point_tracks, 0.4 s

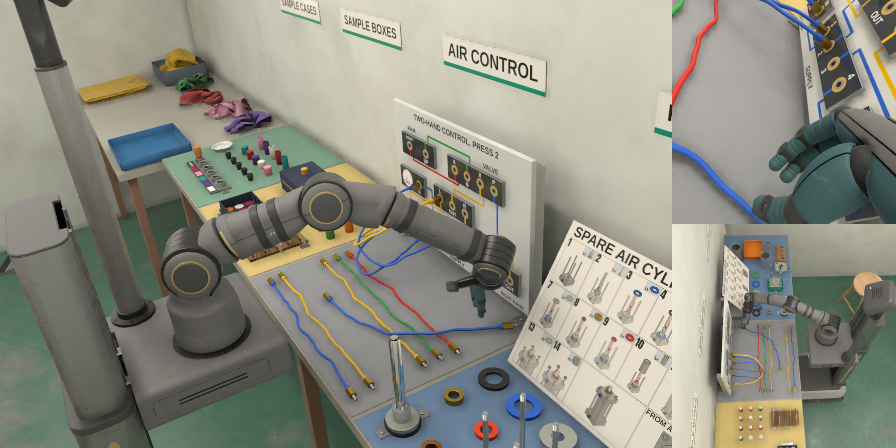R 293 170 1336, 12 87 48, 3 -49 87, 22, tips 12 22 104, 18 57 105, 3 57 106. Base. Camera 881, -12 -87 -48
0: (477.4, 256.7, 1.278)
1: (480.2, 312.5, 1.317)
2: (476.8, 300.2, 1.354)
3: (0.012, 0.022, 0.104)
4: (0.018, 0.057, 0.105)
5: (0.003, 0.057, 0.106)
base: (0.000, 0.000, 0.000)

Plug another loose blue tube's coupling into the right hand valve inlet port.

0: (481.6, 269.8, 1.293)
1: (484.2, 324.7, 1.331)
2: (480.9, 312.4, 1.368)
3: (0.013, 0.022, 0.104)
4: (0.018, 0.056, 0.105)
5: (0.003, 0.056, 0.106)
